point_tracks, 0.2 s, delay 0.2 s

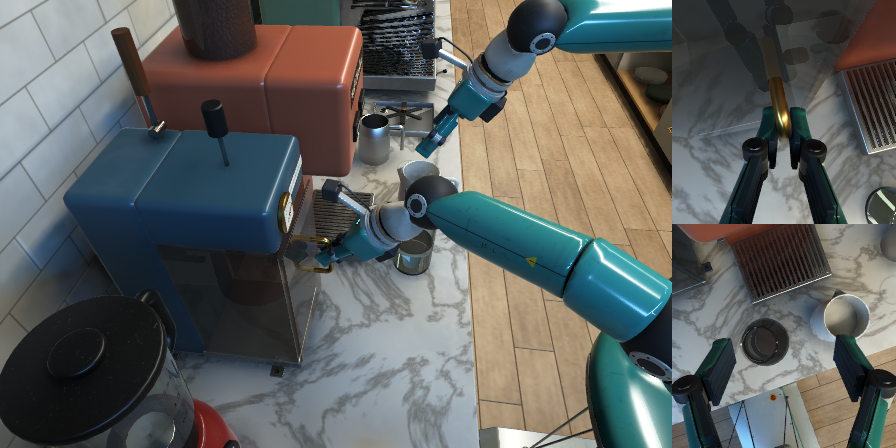R 164 -150 768, -42 46 78, 45 -65 62, 80. L -14 50 762, -60 34 72, 40 -66 64, 8. Camera 1639, -4 -71 -71
0: (477.8, 86.1, 0.675)
1: (421.5, 151.4, 0.737)
2: (440.0, 120.5, 0.800)
10: (374.1, 229.5, 0.675)
11: (330.3, 247.0, 0.771)
12: (323.5, 258.7, 0.753)

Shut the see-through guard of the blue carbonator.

0: (477.9, 86.4, 0.675)
1: (421.5, 151.6, 0.738)
2: (440.1, 120.8, 0.800)
10: (372.2, 228.0, 0.679)
11: (327.2, 247.4, 0.771)
12: (322.4, 255.7, 0.758)
